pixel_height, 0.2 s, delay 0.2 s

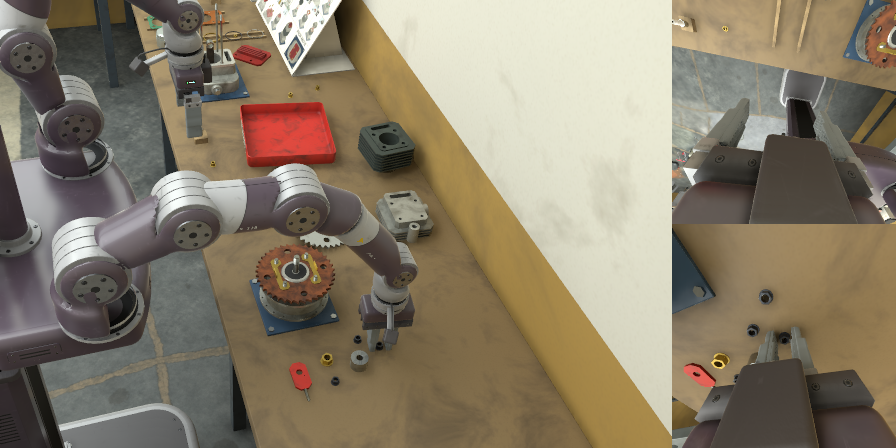R 187 1184 910, 0 100 1, 99 0 17, 22. L -212 892 1213, 0 100 1, 32 0 -95, 94. Base. Camera 1199, 6 69 72, 100 -9 0

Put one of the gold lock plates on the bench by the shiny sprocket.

R379339022 L188114307 B500500500
